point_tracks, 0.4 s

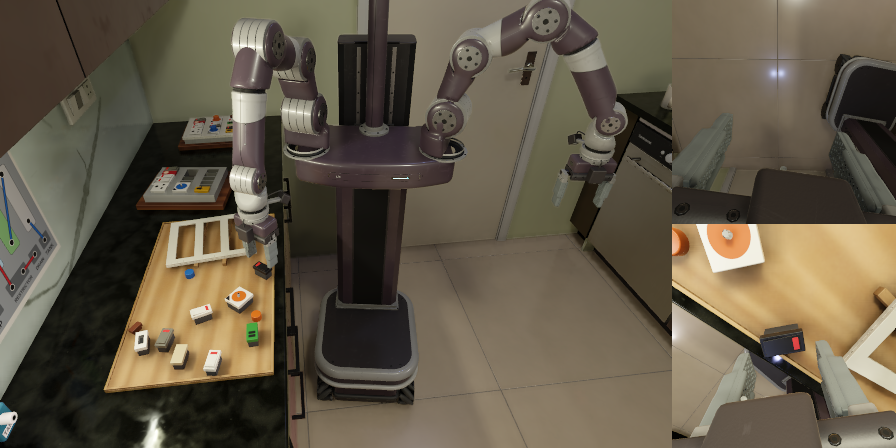R -184 79 1053, 2 79 61, -82 -34 46, 59. L 624 -61 1103, 2 79 61, -100 -3 6, 94. Base. Camera 770, -2 -79 -61
0: (253.8, 216.2, 0.979)
1: (272.6, 261.1, 1.034)
2: (248.8, 249.2, 1.071)
10: (592.5, 158.2, 1.030)
11: (553.6, 198.8, 1.106)
12: (599.1, 199.8, 1.099)
base: (0.000, 0.000, 0.000)

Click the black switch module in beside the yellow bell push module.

0: (254.5, 220.3, 0.986)
1: (273.1, 264.6, 1.041)
2: (249.5, 252.7, 1.078)
